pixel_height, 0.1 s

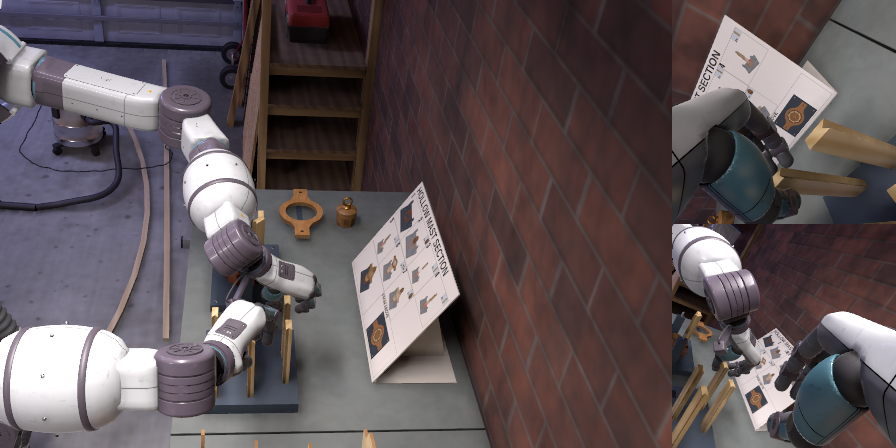R -63 929 917, 22 87 45, 39 -50 77, 26, tips 21 35 153, 30 81 155, 6 81 154. L -8 1095 1215, -4 90 44, -100 0 -9, 26, tips 21 -34 153, 30 -81 154, 5 -81 155. Base. Camera 1273, 5 59 81, 100 -8 0

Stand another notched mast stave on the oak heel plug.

R251347344t500500500i500500500m500500500 L288303178500500500493t500496500i500504500m500505500 B500500500
